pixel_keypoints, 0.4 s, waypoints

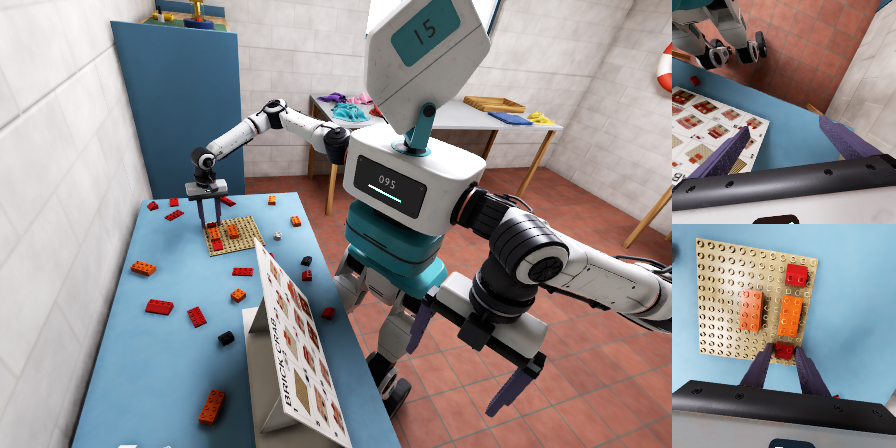R -466 -4 1198, -12 81 58, -89 17 -43, 42. L 182 237 509, -12 81 58, 74 46 -49, 128. Base. Camera 1533, 12 -81 -58

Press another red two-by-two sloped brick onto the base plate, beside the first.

R371451493384491494366495494 L642650499659773500574676500 B500500500
